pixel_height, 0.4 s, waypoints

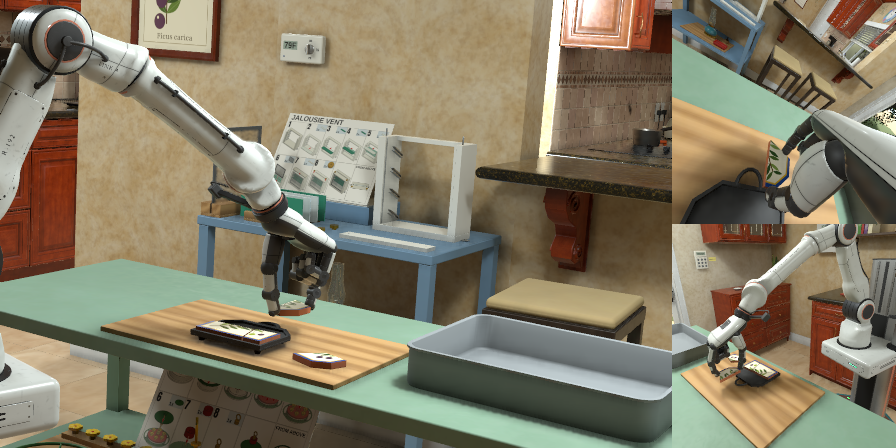R -49 494 2016, 1 100 -1, 74 0 67, 42, tips 21 23 177, 22 109 178, 9 64 89, -15 61 80, -31 60 72. Base. Camera 569, 1 17 99, 100 -6 0

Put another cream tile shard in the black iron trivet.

R289302075501472501485t502519498i502483497m500499500r500500500l501500500 B500500500
